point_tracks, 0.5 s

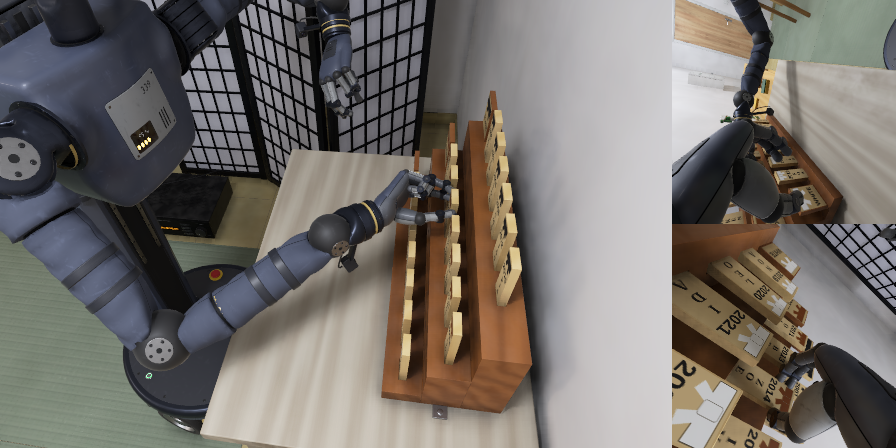R 198 -36 815, 99 7 -12, 14 -76 63, 30, tips 16 25 124, 24 70 125, 7 70 125, -10 43 56, -22 42 51. L 34 -259 998, 52 72 46, 45 -69 57, 44, tips 15 -17 124, 24 -76 125, 7 -76 125, -9 -40 66, -21 -39 59. Base. Camera 1585, -5 -65 -76
0: (379.3, 198.1, 0.829)
1: (447.7, 213.3, 0.799)
2: (447.1, 192.5, 0.830)
3: (0.016, 0.025, 0.124)
4: (0.024, 0.070, 0.125)
5: (0.007, 0.070, 0.125)
6: (-0.010, 0.043, 0.056)
7: (-0.022, 0.042, 0.051)
10: (320.9, 54.0, 0.943)
11: (356.9, 95.4, 1.016)
12: (344.1, 111.4, 0.980)
13: (0.015, -0.017, 0.124)
14: (0.024, -0.076, 0.125)
15: (0.007, -0.076, 0.125)
16: (-0.009, -0.040, 0.066)
17: (-0.021, -0.039, 0.059)
base: (0.000, 0.000, 0.000)

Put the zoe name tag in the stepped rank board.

0: (379.1, 198.4, 0.830)
1: (447.5, 214.6, 0.798)
2: (446.9, 191.9, 0.832)
3: (0.015, 0.022, 0.124)
4: (0.024, 0.073, 0.125)
5: (0.007, 0.073, 0.125)
7: (-0.021, 0.042, 0.051)
16: (-0.009, -0.040, 0.065)
